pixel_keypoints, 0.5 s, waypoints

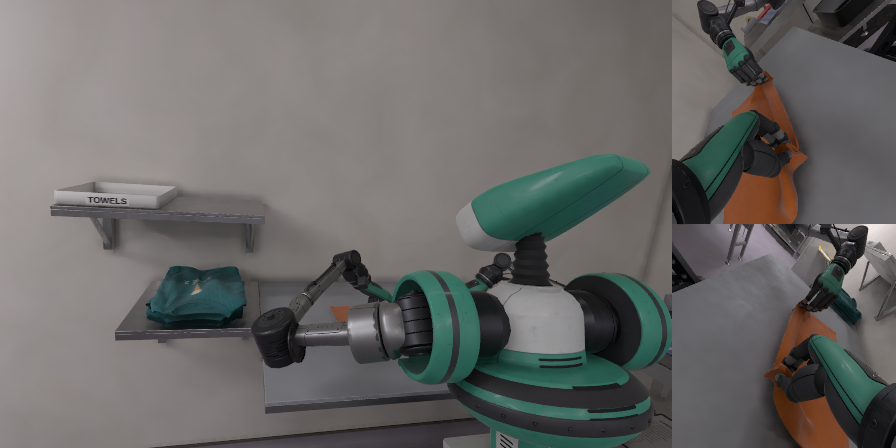R 391 303 1135, -13 97 19, -97 -9 -23, 1, tips 17 44 121, 18 60 126, 4 58 125, -13 53 122, -28 55 109. L 126 294 1077, -5 97 23, -97 1 -23, 0, tips 14 -44 122, 21 -60 126, 3 -59 125, -13 -54 121, -27 -56 109. Base. Camera 1354, 9 -98 -19

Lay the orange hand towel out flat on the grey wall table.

R632591500626646498622646500t502523488i502480492m500492496r500501500l500500500 L545592500540649500544649498t505475487i499519493m501509496r500500500l500500500 B500500500
